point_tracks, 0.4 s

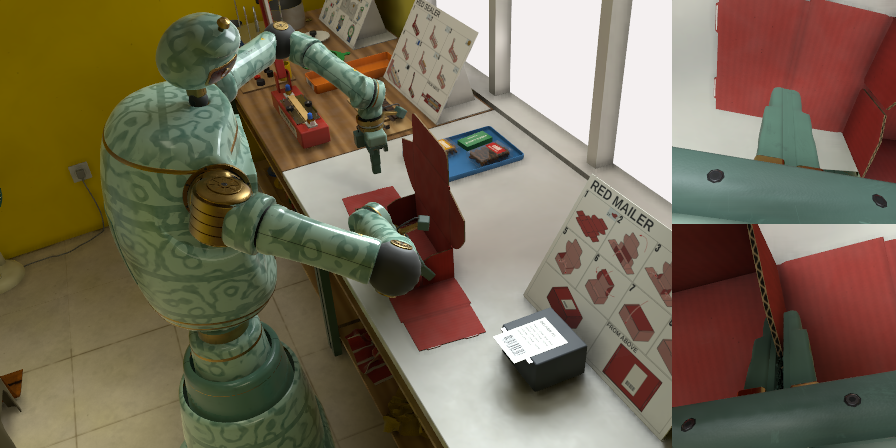R 206 109 1575, 65 52 55, 24 54 -80, 2. L 104 -143 1807, 14 81 57, 22 54 -81, 0. Base. Camera 1845, -13 -81 -58
0: (394.7, 244.6, 1.509)
1: (425.1, 268.8, 1.584)
2: (428.6, 274.9, 1.566)
10: (370.3, 125.8, 1.739)
11: (376.4, 169.1, 1.799)
12: (374.3, 165.4, 1.815)
base: (0.000, 0.000, 0.000)

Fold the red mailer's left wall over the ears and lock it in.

0: (394.4, 247.5, 1.512)
1: (425.7, 271.3, 1.586)
2: (428.8, 276.7, 1.570)
10: (363.0, 128.9, 1.831)
11: (368.2, 169.3, 1.896)
12: (366.2, 165.6, 1.912)
